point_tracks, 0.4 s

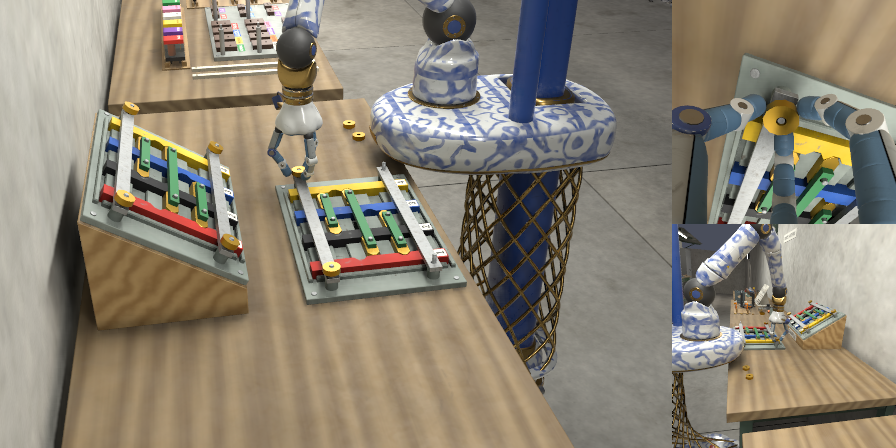R -72 -109 1627, 1 87 50, 100 -1 0, 28, tips 0 -26 146, 18 10 147, -16 9 147. Base. Camera 784, 0 -86 -51
0: (297.6, 113.1, 1.567)
1: (287.6, 168.9, 1.627)
2: (311.2, 168.6, 1.627)
3: (0.000, -0.026, 0.146)
4: (0.018, 0.010, 0.147)
5: (-0.016, 0.009, 0.147)
base: (0.000, 0.000, 0.000)

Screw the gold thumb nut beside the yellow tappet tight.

0: (296.5, 113.3, 1.566)
1: (293.0, 166.9, 1.634)
2: (303.9, 170.7, 1.619)
3: (0.000, -0.015, 0.143)
4: (0.004, 0.002, 0.139)
5: (-0.003, 0.002, 0.139)
